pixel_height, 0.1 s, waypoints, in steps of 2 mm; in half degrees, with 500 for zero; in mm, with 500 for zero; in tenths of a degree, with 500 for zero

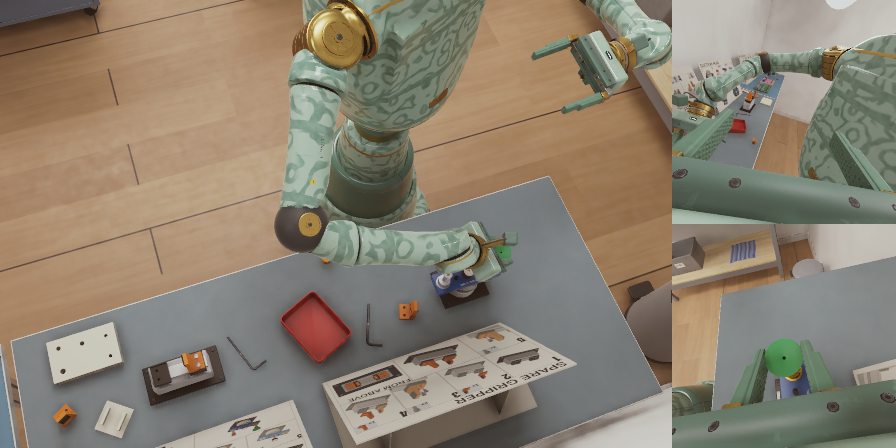R 411 1247 481, 67 69 26, 36 0 -93, 38. L 460 989 726, -92 7 -38, -38 -9 92, 110. Base. Camera 2288, 5 92 39, 100 -5 0

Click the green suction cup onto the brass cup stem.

R501251521500500500495 L553080650 B500500500
